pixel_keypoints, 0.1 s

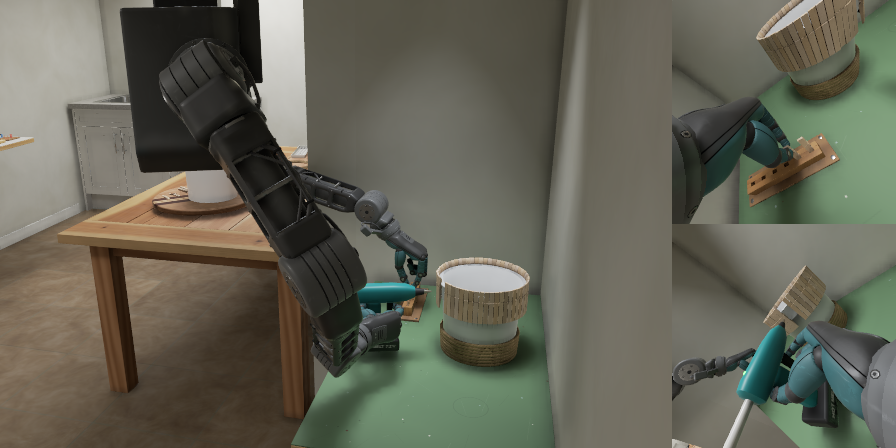R 92 181 1391, -7 -24 97, 100 1 7, 34, tips 14 16 124, 14 84 125, 6 45 62, -10 43 56. L 192 153 1627, 2 95 30, -97 -5 25, 0, tips 15 -38 124, 17 -55 125, 7 -44 73, -10 -40 65. Camera 735, -2 -95 -31

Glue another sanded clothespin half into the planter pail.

R548654500533622500550622500t504511499i502489499m500500500r499501500 L574521500t501488496i502512495m500500497r500500497
